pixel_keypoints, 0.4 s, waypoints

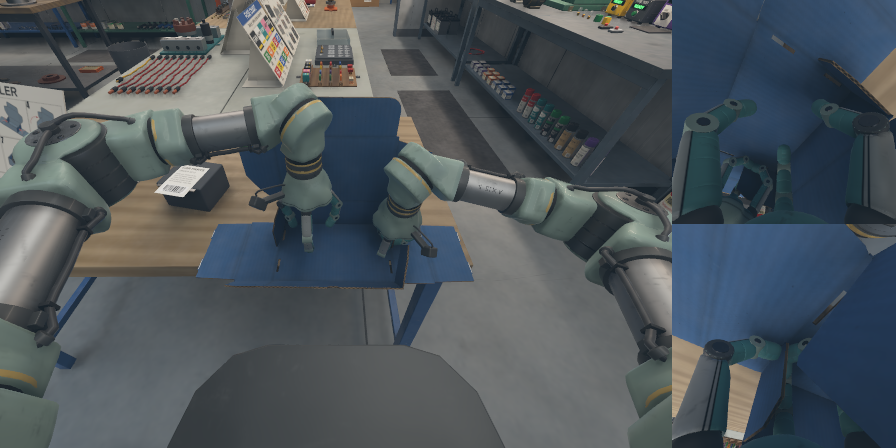R 119 44 633, -1 52 86, -100 1 -2, 0, tips 0 -11 132, 5 4 131, -6 4 131. L -52 12 573, 0 69 73, -87 -35 34, 71, tips 0 44 146, 37 -22 147, -37 -21 146. Base. Head 0 46. Camera 491, 0 -69 -72

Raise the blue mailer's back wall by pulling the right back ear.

R562489507556532505545532505t500514490i484490484m518490483 L434434282435514319484524299t500500500i501500500m499500500 B500500500 E499500
